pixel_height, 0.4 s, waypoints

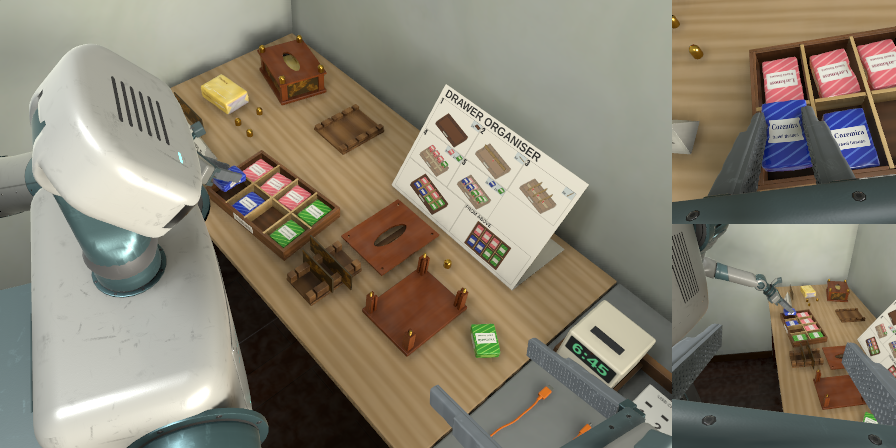R 172 624 291, -49 34 80, 87 14 48, 128. L -264 1125 1075, 46 74 48, 72 0 -70, 38. Base. Camera 1205, 0 78 63, 100 0 0

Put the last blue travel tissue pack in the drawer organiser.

R490375581 L230173073490501508499 B500500500
